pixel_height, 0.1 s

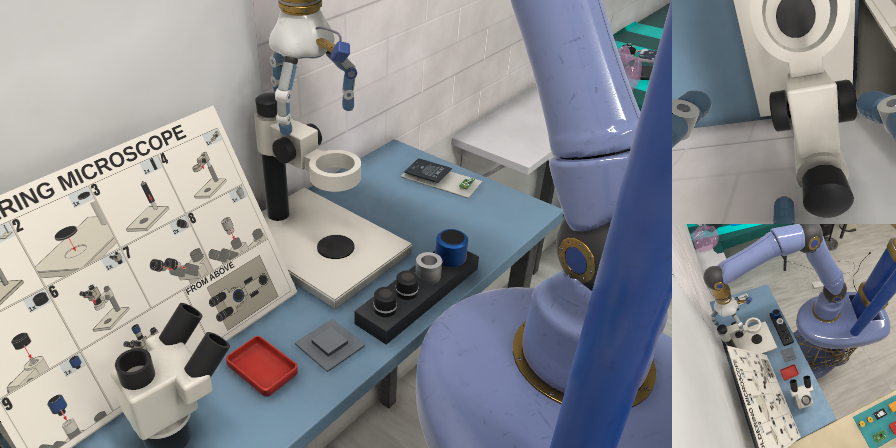R -57 445 915, -1 100 3, -99 -1 -14, 113, tips 0 -65 147, 56 33 147, -56 32 147. Base. Camera 678, -1 59 81, 100 2 0

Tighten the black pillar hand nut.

R309106233495484498501t500500500i501500500m500500500
